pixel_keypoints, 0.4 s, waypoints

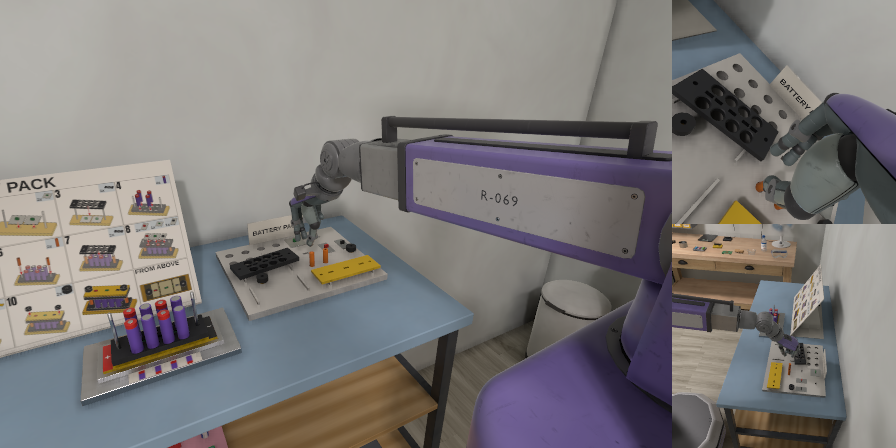R -68 30 885, 0 91 42, -61 -33 72, 19, tips 15 30 122, 24 65 123, 6 65 123, -8 31 78, -18 32 70. Base. Camera 1317, 0 -91 -42

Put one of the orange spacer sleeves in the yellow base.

R474454531481533527470523531t500500500i500500500m500500500r500499499l500500500 B500500500
